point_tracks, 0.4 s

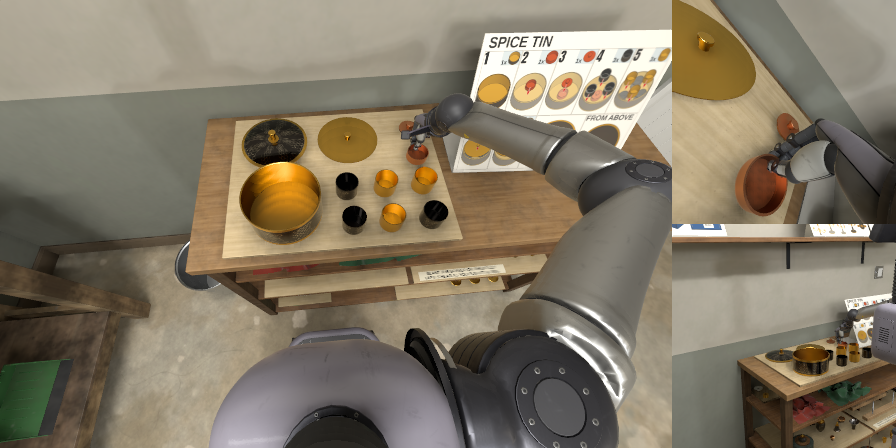R 212 -211 726, 0 48 88, -4 -87 48, 0, tips 13 32 105, 20 43 106, 5 44 105, -8 34 56. Base. Head -5 64. Camera 594, 0 -44 -90
0: (428.4, 104.2, 0.621)
1: (415.8, 146.0, 0.721)
2: (414.4, 140.5, 0.731)
3: (0.013, 0.032, 0.105)
4: (0.020, 0.043, 0.106)
5: (0.005, 0.044, 0.105)
6: (-0.008, 0.034, 0.056)
base: (0.000, 0.000, 0.000)
head: (-0.087, 1.115)

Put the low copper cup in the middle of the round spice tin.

0: (425.0, 89.8, 0.575)
1: (412.0, 136.6, 0.675)
2: (410.6, 130.8, 0.685)
3: (0.015, 0.048, 0.098)
4: (0.018, 0.036, 0.102)
5: (0.004, 0.036, 0.101)
6: (-0.008, 0.034, 0.052)
head: (-0.087, 1.114)
